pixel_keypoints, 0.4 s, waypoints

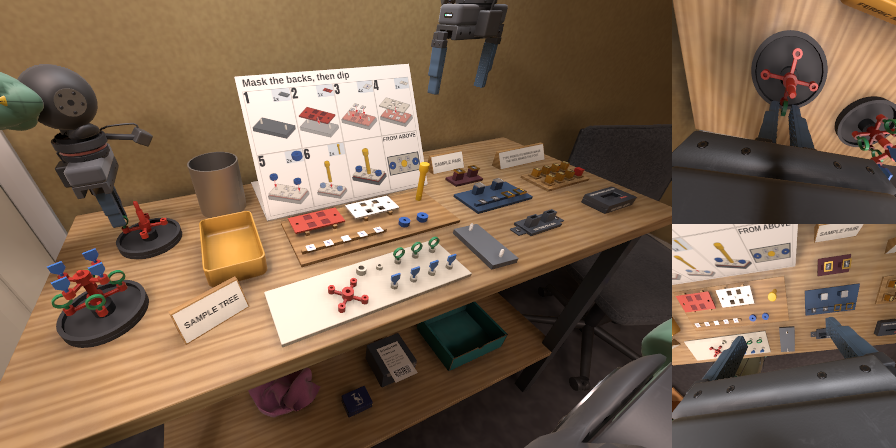R 229 -263 579, 0 81 58, 88 -28 39, 110. L -402 -13 570, 0 81 58, 42 53 -74, 16. Camera 390, 0 -81 -58

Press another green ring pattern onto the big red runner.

R637171498 L251342423
